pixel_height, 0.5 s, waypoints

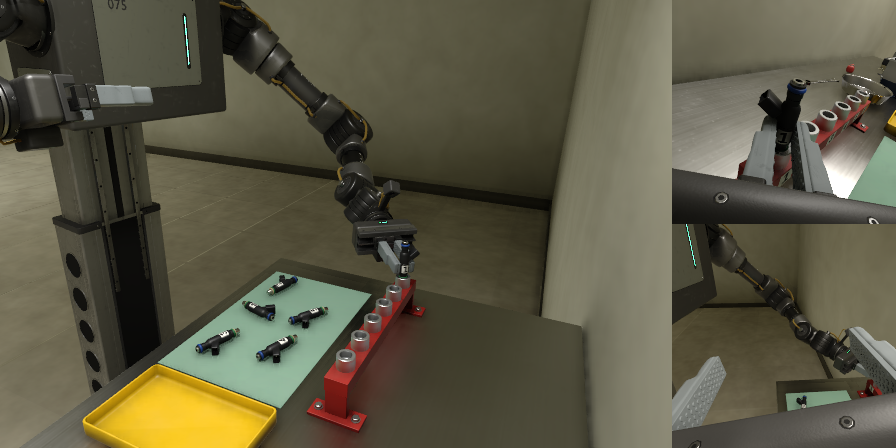R -278 74 588, 49 7 87, 85 -24 -47, 110. L 119 344 710, 24 13 -96, -97 0 -24, 14. Camera 438, 1 36 93, 100 -2 0

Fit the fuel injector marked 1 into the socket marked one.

R110105363500500500500 L400271079502500501486
